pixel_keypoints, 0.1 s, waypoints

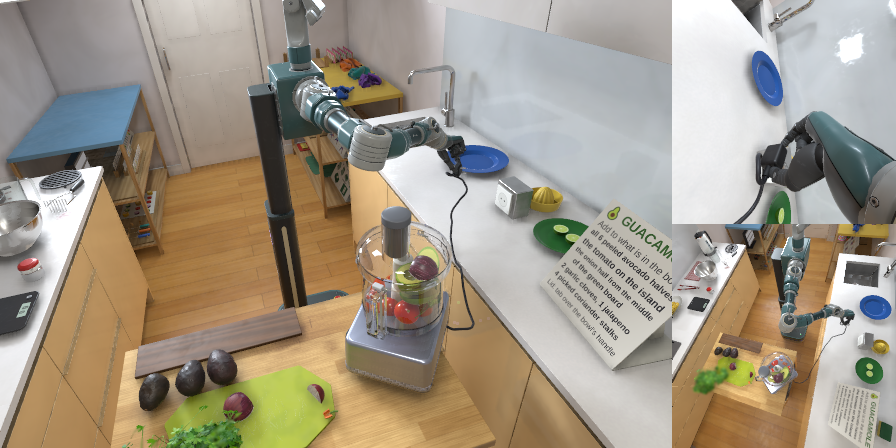R 412 -201 1477, 55 75 37, 41 -63 66, 22, tips 15 20 125, 14 69 125, 6 45 63, -10 43 56, -22 41 51. Base. Camera 886, -7 -82 -56

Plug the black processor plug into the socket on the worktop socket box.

R600376516620418508621413502t501518496i503482495m500500500r500499500l500500500 B500500500
